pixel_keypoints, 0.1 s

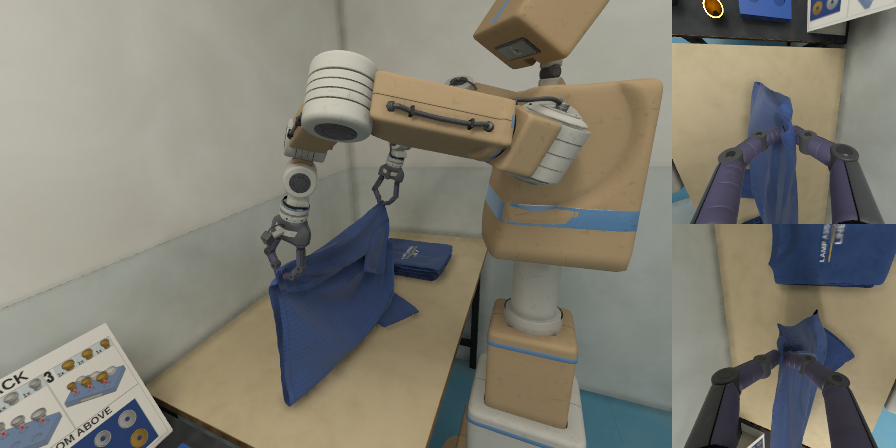R 172 -79 1272, -21 87 45, 85 38 -35, 0, tips 0 -10 144, 0 5 142. L -118 112 774, -21 86 46, -85 -39 34, 2, tips 0 12 145, 0 -7 143. Base. Camera 692, -9 -95 -31

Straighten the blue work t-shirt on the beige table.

R550428511538470511543474512t500519490i500477487 L449515518437577517443582520t500480490i500525485
